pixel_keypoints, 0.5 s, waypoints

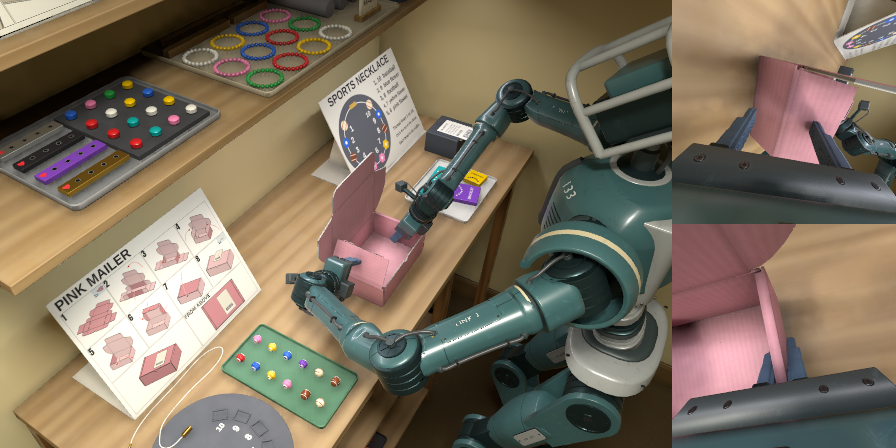R 164 33 1588, -41 49 77, 52 -57 64, 9. L 34 127 1381, 43 -4 90, 31 -93 -18, 75. Base. Camera 1098, 0 -75 -66

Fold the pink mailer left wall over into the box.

R582487502557523503561517500 L495587515523544511511602515 B500500500
